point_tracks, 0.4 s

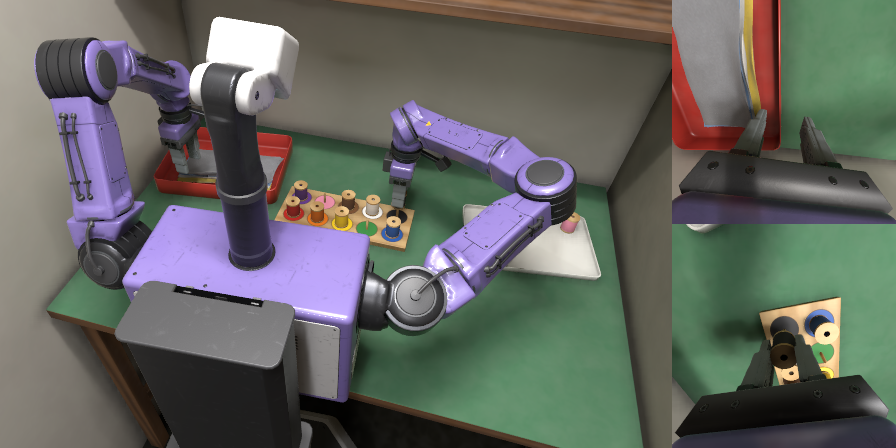R 152 -66 1222, -2 70 71, -27 68 -68, 32. L -355 -152 1230, -1 71 71, -31 67 -67, 48. Base. Camera 1699, 2 -70 -71
0: (404.4, 155.4, 1.137)
1: (400.5, 188.7, 1.240)
2: (396.5, 202.6, 1.204)
10: (176.8, 117.2, 1.145)
11: (180.0, 168.2, 1.207)
12: (194.1, 151.5, 1.253)
base: (0.000, 0.000, 0.000)

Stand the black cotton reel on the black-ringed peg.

0: (403.7, 159.0, 1.143)
1: (399.7, 193.2, 1.243)
2: (396.5, 204.5, 1.214)
10: (176.9, 117.2, 1.145)
11: (180.0, 168.2, 1.207)
12: (194.2, 151.5, 1.253)
